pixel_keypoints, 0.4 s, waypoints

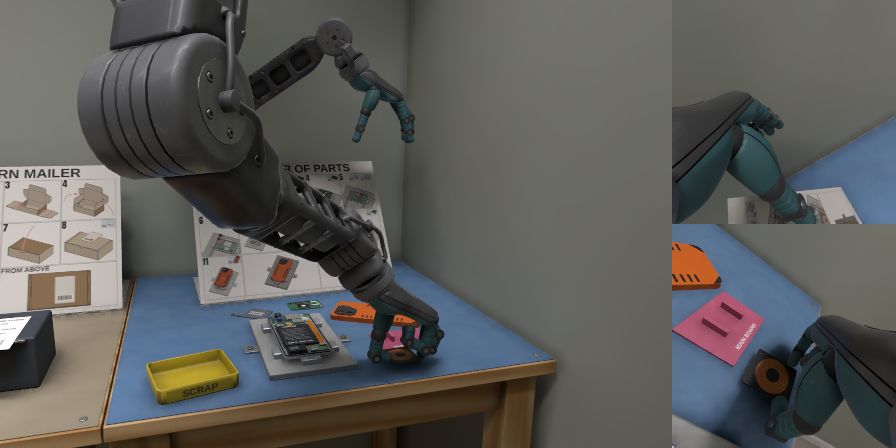R 103 207 787, -1 98 20, 96 -5 29, 26, tips 16 19 107, 16 74 108, 6 45 62, -10 43 55. L 98 -180 1092, -1 98 20, -95 5 -30, 96, tips 15 12 123, 21 -106 124, 4 -106 125, -13 -107 122. Base. Camera 368, 1 -98 -20

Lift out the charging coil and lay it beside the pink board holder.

R570604503552721503582714504t500498500i500502500m500500500r500500500 L548280500
